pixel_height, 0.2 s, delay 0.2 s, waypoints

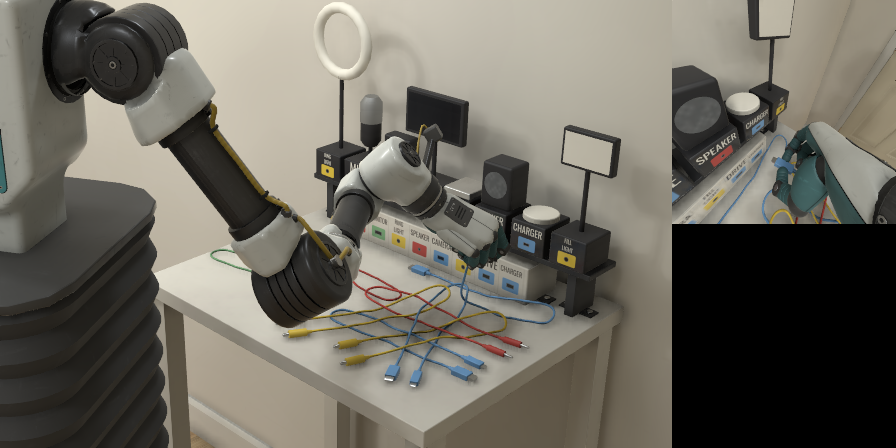R 227 715 1478, 22 88 41, 88 0 -47, 2, tips 18 34 106, 19 57 108, 6 45 63, -10 43 56, -22 42 51. Base. Camera 809, 0 41 91, 100 -1 0

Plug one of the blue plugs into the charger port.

R497259095502529498498t501511494i503488493m500499500r500499500l501499500 B500500500
